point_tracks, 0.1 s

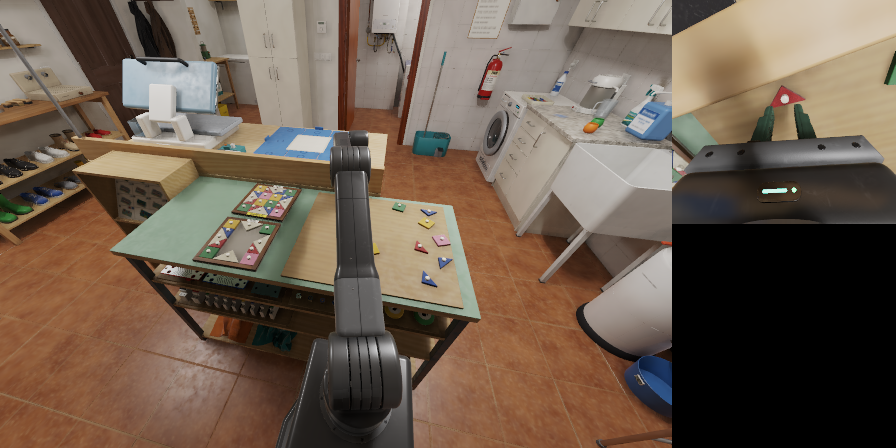R 88 -153 1060, 0 75 66, 89 30 -33, 29. Base. Head 11 42. Camera 666, 0 -74 -67
0: (356.2, 164.5, 0.981)
1: (349.6, 187.6, 1.068)
2: (359.6, 190.3, 1.052)
base: (0.000, 0.000, 0.000)
head: (0.197, 0.732)

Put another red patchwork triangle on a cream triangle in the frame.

0: (357.3, 165.6, 0.986)
1: (350.7, 188.4, 1.074)
2: (360.6, 191.1, 1.058)
